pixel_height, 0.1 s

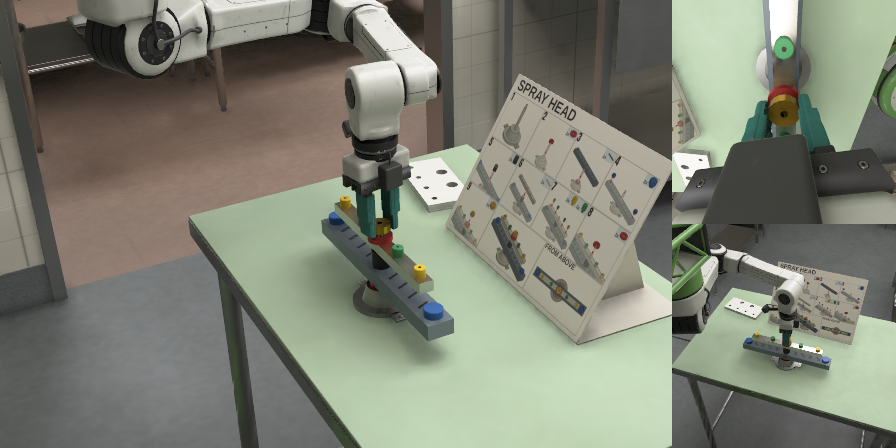R 16 792 1459, 0 100 0, -82 0 -57, 33. Base. Camera 935, -3 47 88, 100 6 0

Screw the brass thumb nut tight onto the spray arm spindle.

R378223142500556500490 B500500500
